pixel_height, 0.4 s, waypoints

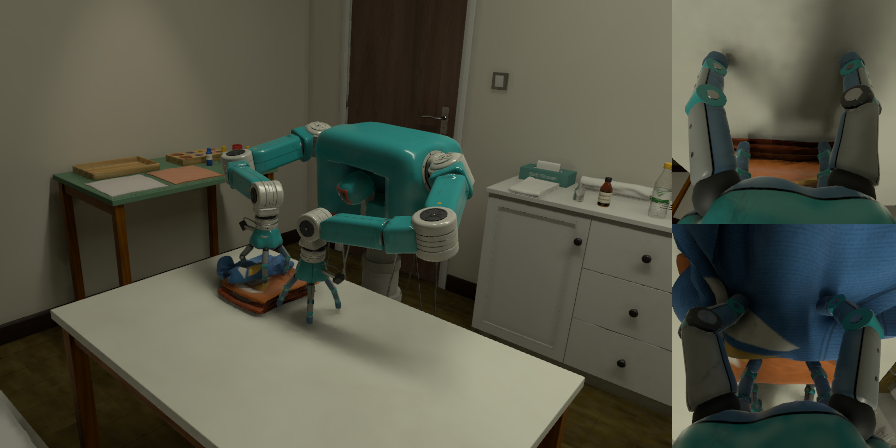R -170 598 1313, -3 100 0, 99 3 10, 86, tips 0 -53 123, 49 0 123, 0 47 123, -47 0 123. L -47 633 1203, -5 100 5, 6 5 -100, 126, tips 0 72 124, 73 0 123, 0 -73 123, -73 0 123. Base. Camera 655, 1 33 94, 100 -3 0

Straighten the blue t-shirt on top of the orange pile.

R266273051499500499486t500505500i496500500m500500500r500500500 L307302024500500501500t500500500i500500500m500495497r494500497
